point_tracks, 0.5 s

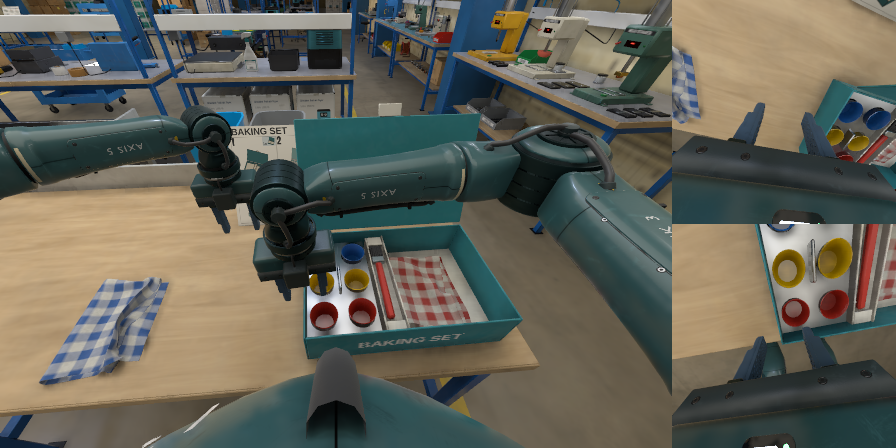R -54 114 433, 5 72 69, 99 -13 6, 51. L -204 2 540, 1 73 68, 99 -11 11, 52. Base. Head 0 43. Camera 557, 0 -73 -68
0: (292.3, 243.0, 0.350)
1: (283.5, 292.0, 0.431)
2: (324.2, 286.0, 0.435)
10: (222.8, 176.2, 0.458)
11: (257.6, 222.1, 0.544)
12: (223.1, 225.9, 0.536)
base: (0.000, 0.000, 0.000)
head: (0.000, 0.749)

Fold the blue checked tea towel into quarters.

0: (292.1, 243.0, 0.350)
1: (283.4, 292.0, 0.431)
2: (324.1, 286.0, 0.435)
10: (222.7, 176.2, 0.459)
11: (257.5, 222.1, 0.544)
12: (223.0, 226.0, 0.536)
base: (-0.010, 0.087, 0.018)
head: (0.002, 0.749)
